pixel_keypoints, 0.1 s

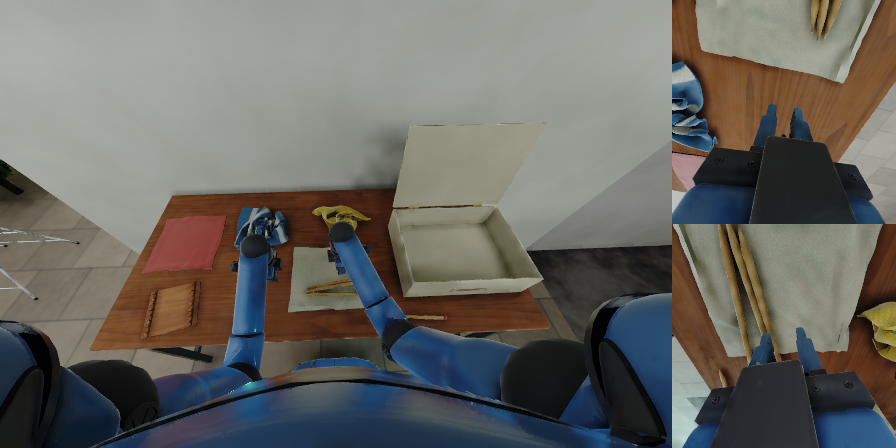R 17 161 849, 0 59 80, -18 -79 58, 35. L -222 182 802, 0 53 85, 5 84 -53, 23. Base. Camera 858, 0 -60 -80

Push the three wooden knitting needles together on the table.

R502550496503583496500563496 L429570478437598478438580480 B500500500
